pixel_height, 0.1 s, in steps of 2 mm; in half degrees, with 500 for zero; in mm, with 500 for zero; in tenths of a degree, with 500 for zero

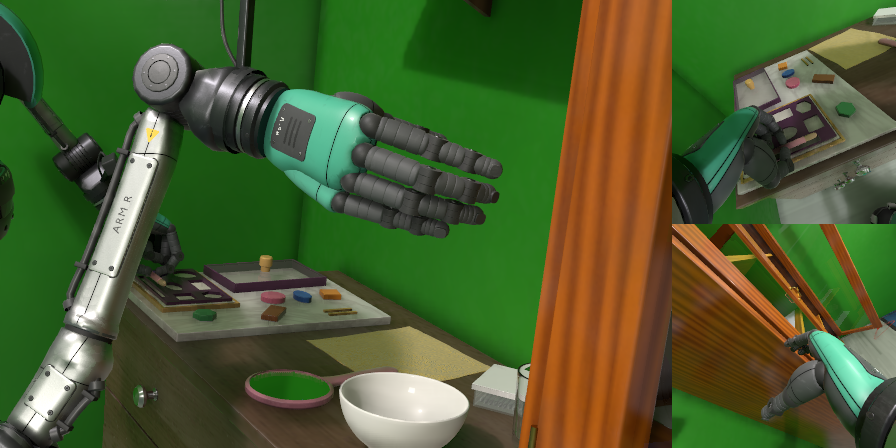R 100 122 789, 96 18 21, 21 3 -98, 96, tips 15 -12 123, 21 106 124, 4 106 125, -13 107 122, -28 104 102. L -239 494 1664, 17 94 -30, -88 0 -48, 0, tips 18 -35 107, 19 -55 108, 6 -44 64, -10 -42 58, -22 -41 52. Base. Camera 1312, 2 22 97, 100 -10 0

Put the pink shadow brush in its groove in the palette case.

R455157595 L154284404500500500500t501496498i501504497m500500500r500500500l500499499 B500500500
